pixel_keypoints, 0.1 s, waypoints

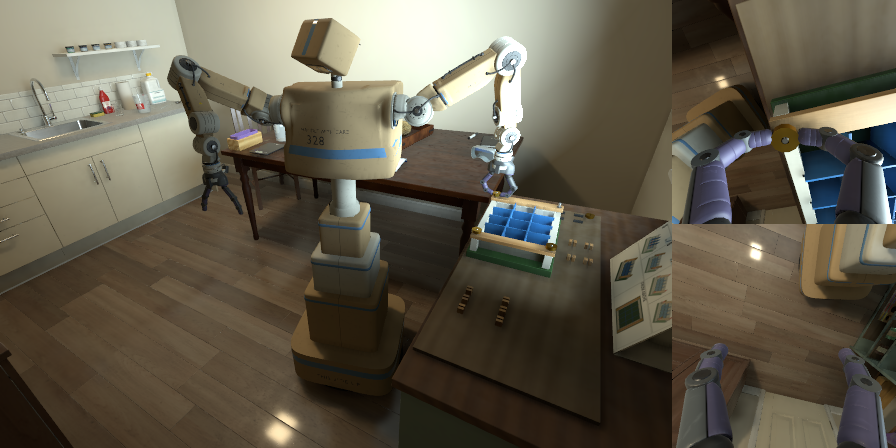R -407 -53 1286, 6 87 50, 96 9 -28, 126, tips 0 -74 146, 0 74 147. L 608 -107 1366, 6 87 49, 72 31 -63, 24, tips 0 22 129, 0 -19 130. Base. Camera 713, -6 -87 -49

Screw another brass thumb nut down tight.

R379430500369474500404479500 L663412499662458505654457492t500489496i500518490 B499500500
